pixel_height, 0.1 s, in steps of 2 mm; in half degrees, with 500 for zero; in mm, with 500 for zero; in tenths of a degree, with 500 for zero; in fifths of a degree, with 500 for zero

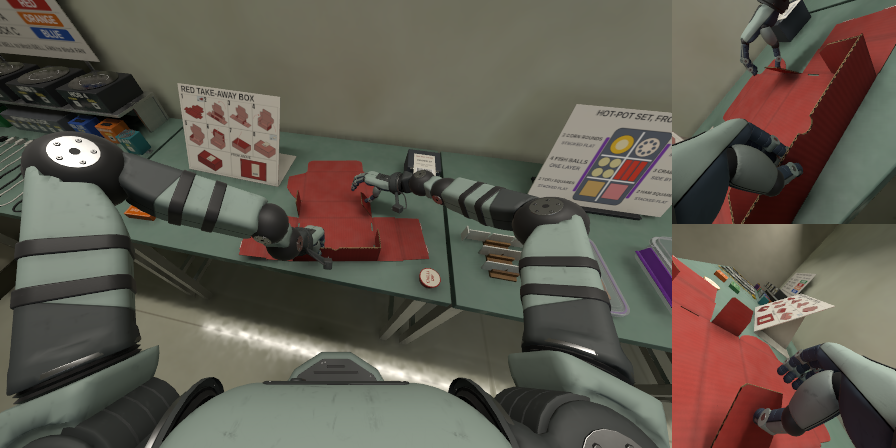R 82 541 516, -44 89 15, -73 -45 52, 45, tips 13 10 104, 17 68 105, 3 68 105, -10 68 102. L -48 552 308, 8 100 -5, -27 -3 -96, 0, tips 15 -34 103, 18 -44 106, 3 -41 102, -10 -37 101. Base. Head 0 54. Camera 1431, 0 81 59, 100 0 0

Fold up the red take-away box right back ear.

R351198432501497488498t501501500i500501501m500500500r500500500 L318252435499500501500t504467478i498524487m501506497r501503498 B500500500
